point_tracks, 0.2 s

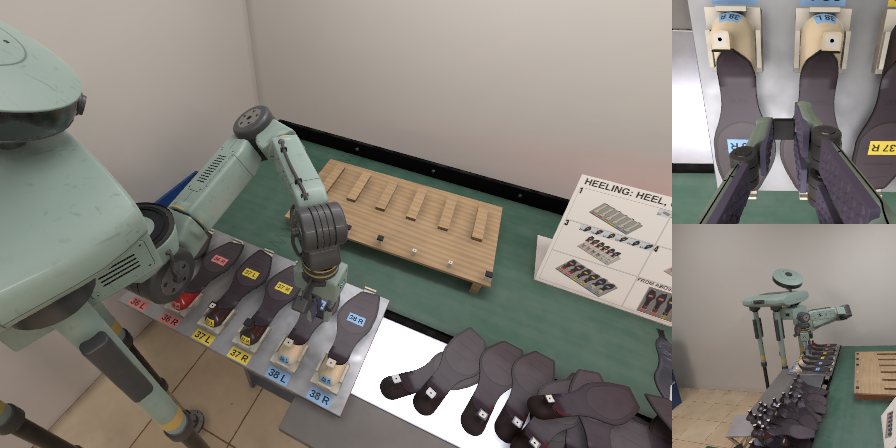R -31 176 719, -3 70 71, -91 -32 28, 16. Base. Camera 783, 3 -71 -70
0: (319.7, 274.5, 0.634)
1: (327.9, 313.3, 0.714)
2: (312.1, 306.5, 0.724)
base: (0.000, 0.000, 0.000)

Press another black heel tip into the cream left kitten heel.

0: (294.5, 286.7, 0.616)
1: (303.7, 325.1, 0.696)
2: (291.2, 319.3, 0.704)
